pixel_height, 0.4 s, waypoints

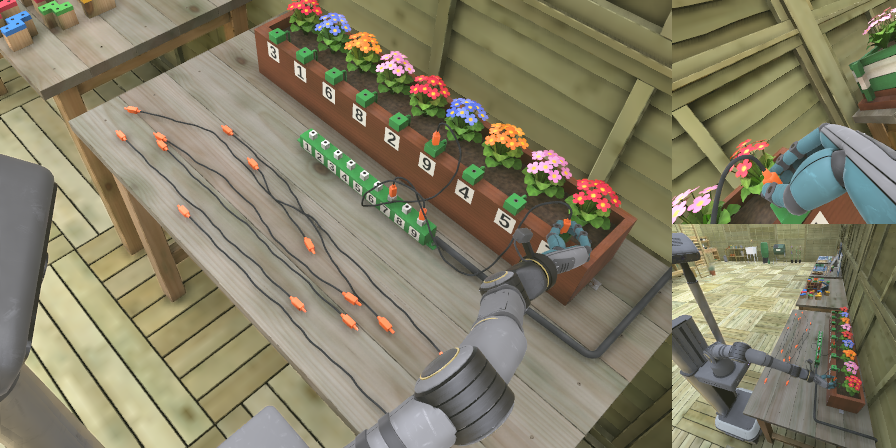R 412 855 648, 22 21 95, 97 1 -23, 8, tips 14 26 104, 17 47 105, 3 47 105. Base. Camera 1035, 0 79 61, 100 0 0

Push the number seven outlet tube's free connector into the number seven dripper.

R563230167497500490492t502529487i499480490m501490495 B500500500
